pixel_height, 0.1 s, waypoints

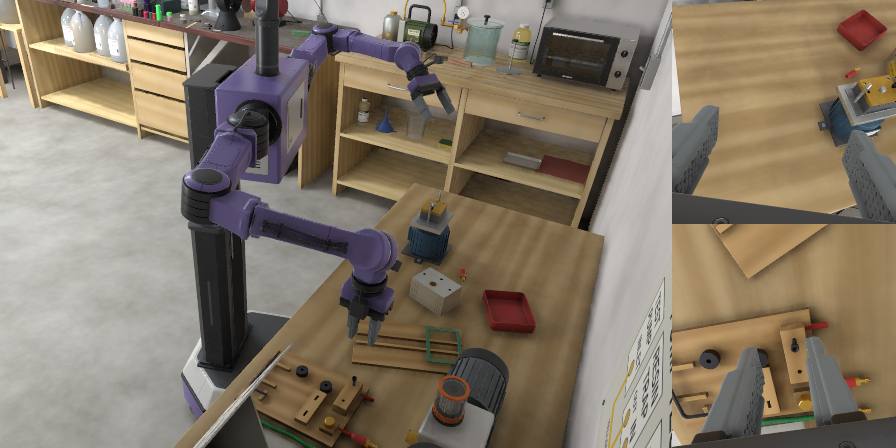R 101 788 839, 0 100 0, 88 0 -47, 34. L 355 601 1642, 48 64 -60, -78 0 -63, 94. Base. Camera 934, 3 53 85, 100 -6 0

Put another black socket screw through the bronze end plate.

R353363099498500501500 L438111332501500499500 B501500500
